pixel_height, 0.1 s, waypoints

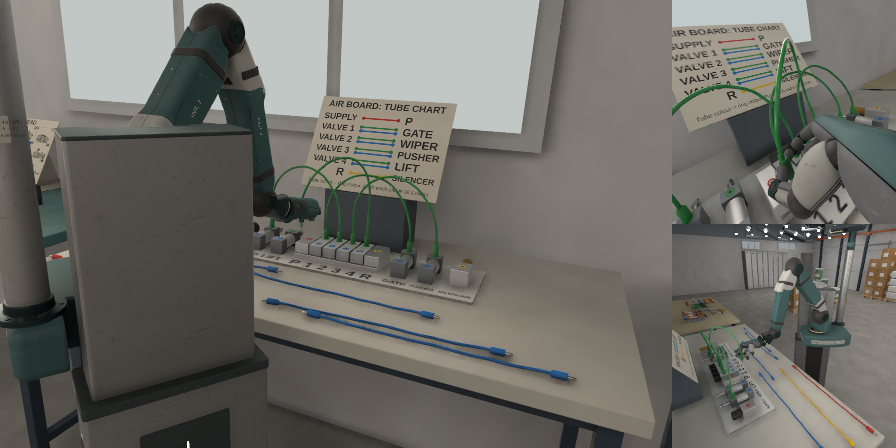R -79 375 1287, -14 56 81, 97 -7 22, 0, tips 18 36 105, 18 57 107, 6 45 63. Base. Camera 502, 1 29 96, 100 -4 0

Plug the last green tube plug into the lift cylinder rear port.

R283214122510492508499t502515492i504485491m500500500 B500500500
